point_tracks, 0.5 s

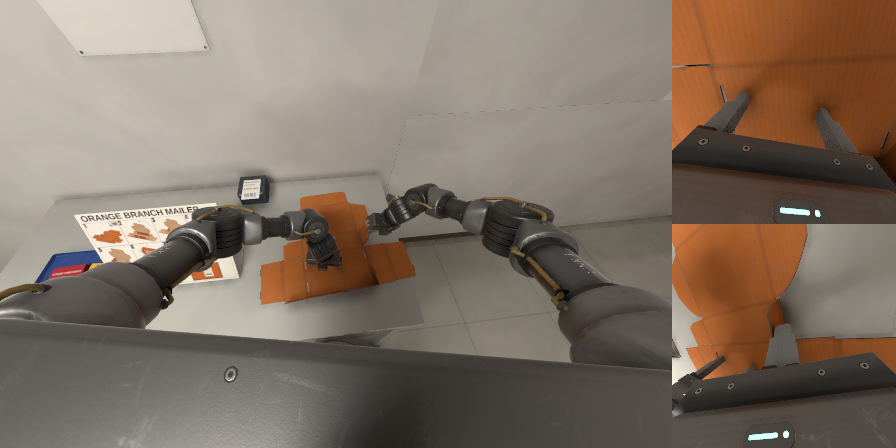R 133 26 883, -39 34 85, 92 6 39, 0. L -41 156 857, 1 44 90, 100 7 -5, 94. Base. Head 4 56. Camera 1613, 0 -56 -83
0: (386.6, 218.6, 0.781)
1: (366.6, 229.5, 0.879)
2: (370.9, 229.7, 0.887)
10: (322.4, 253.9, 0.749)
11: (339.2, 264.9, 0.854)
12: (309.6, 262.5, 0.860)
base: (0.000, 0.000, 0.000)
head: (0.070, 0.979)

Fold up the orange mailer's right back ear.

0: (369.4, 224.7, 0.797)
1: (350.0, 234.6, 0.892)
2: (354.3, 235.0, 0.901)
10: (322.5, 255.3, 0.758)
11: (339.2, 266.1, 0.863)
12: (309.9, 263.6, 0.869)
base: (0.000, 0.000, 0.001)
head: (0.068, 0.978)
